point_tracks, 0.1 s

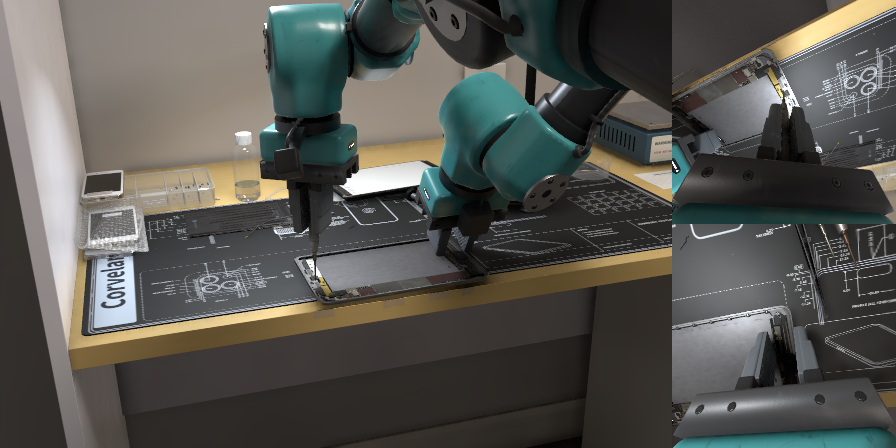R 141 16 962, -9 65 75, 96 -13 24, 24. L -26 -7 869, 3 93 37, -94 -9 33, 10. Camera 393, -4 -93 -37
0: (471.5, 166.8, 0.872)
1: (432.6, 238.3, 0.957)
2: (466.2, 233.4, 0.967)
10: (306.3, 110.9, 0.825)
11: (299.0, 215.7, 0.874)
12: (324.0, 218.2, 0.864)

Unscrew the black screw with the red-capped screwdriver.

0: (471.3, 166.7, 0.872)
1: (441.8, 237.0, 0.960)
2: (457.2, 234.7, 0.965)
10: (306.3, 110.0, 0.824)
11: (302.5, 216.1, 0.870)
12: (320.4, 216.1, 0.868)
